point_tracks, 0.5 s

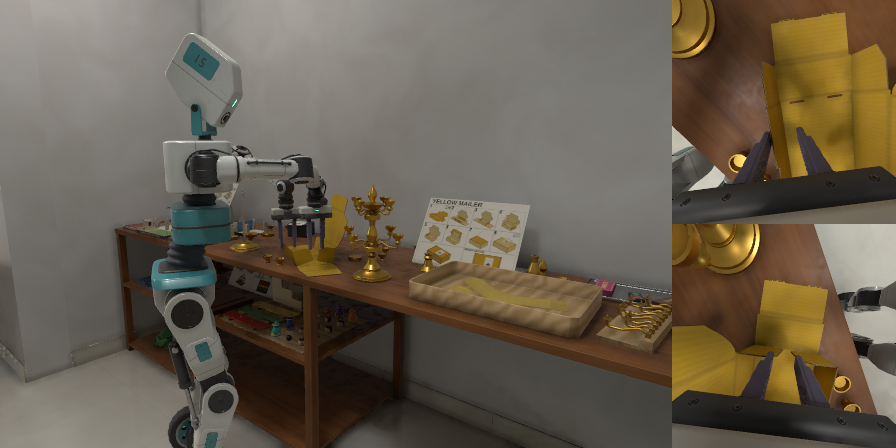R -82 91 1792, 1 98 18, -95 7 -30, 38. L -214 93 1937, 2 98 18, 95 -8 30, 46. Base. Camera 483, 0 -99 -17
0: (314.5, 216.3, 1.771)
1: (321.9, 244.5, 1.801)
2: (308.4, 245.6, 1.784)
10: (285.8, 217.3, 1.916)
11: (294.3, 243.2, 1.947)
12: (279.6, 244.5, 1.927)
base: (0.000, 0.000, 0.000)

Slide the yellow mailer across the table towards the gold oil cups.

0: (314.4, 218.0, 1.772)
1: (321.6, 246.2, 1.802)
2: (307.8, 247.3, 1.784)
10: (285.9, 217.3, 1.916)
11: (290.0, 243.6, 1.941)
12: (284.2, 244.1, 1.933)
